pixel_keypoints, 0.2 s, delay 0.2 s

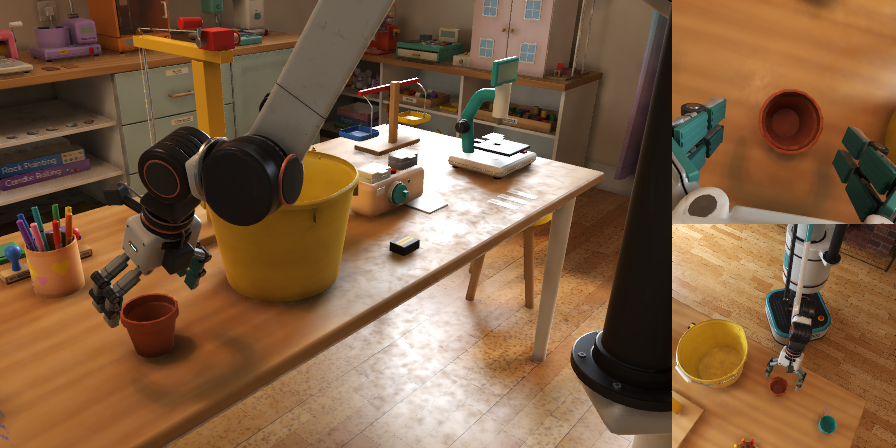R -271 103 871, -35 68 64, 65 -32 69, 120. Camera 556, 0 -91 -41

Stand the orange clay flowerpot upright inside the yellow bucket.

R329540525273650525354592521
